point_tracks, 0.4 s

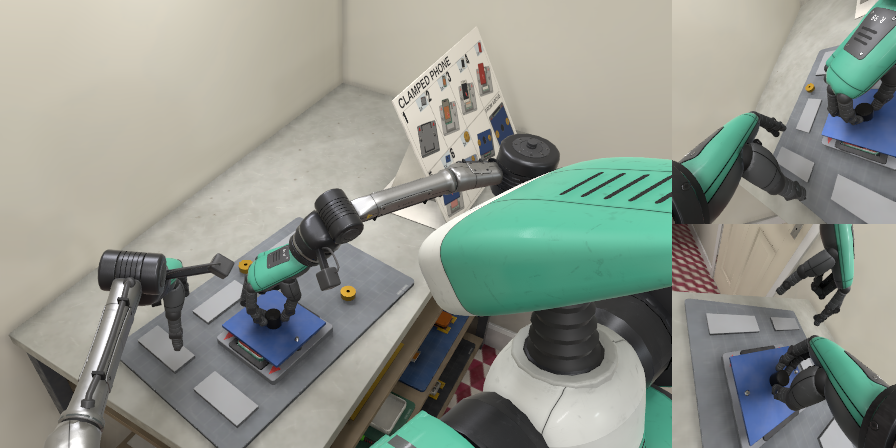R -102 149 968, -1 76 65, -100 2 -5, 19, tips 15 29 124, 24 63 125, 6 64 126, -10 43 56, -22 42 51. L -242 139 908, 1 77 64, 18 63 -76, 90, tips 15 7 124, 24 -99 126, 6 -97 125, -10 -40 66, -21 -39 60. Base. Camera 795, -1 -77 -64
0: (268.0, 261.2, 0.890)
1: (284.4, 313.7, 0.968)
2: (260.3, 314.4, 0.967)
3: (0.015, 0.029, 0.124)
4: (0.024, 0.063, 0.125)
5: (0.006, 0.064, 0.126)
6: (-0.010, 0.043, 0.056)
7: (-0.022, 0.042, 0.051)
10: (161.6, 256.3, 0.831)
11: (176.2, 341.5, 0.867)
12: (178.0, 288.0, 0.950)
13: (0.015, 0.007, 0.124)
14: (0.024, -0.099, 0.126)
15: (0.006, -0.097, 0.125)
16: (-0.010, -0.040, 0.066)
17: (-0.021, -0.039, 0.060)
base: (0.000, 0.000, 0.000)

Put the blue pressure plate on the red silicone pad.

0: (268.1, 261.3, 0.890)
1: (286.5, 313.7, 0.969)
2: (258.5, 314.5, 0.967)
3: (0.015, 0.026, 0.124)
4: (0.024, 0.067, 0.125)
5: (0.006, 0.068, 0.126)
7: (-0.021, 0.041, 0.051)
10: (161.7, 256.3, 0.831)
11: (176.6, 332.0, 0.881)
12: (177.8, 296.2, 0.936)
13: (0.015, -0.015, 0.124)
14: (0.023, -0.082, 0.126)
15: (0.006, -0.079, 0.125)
17: (-0.021, -0.039, 0.059)
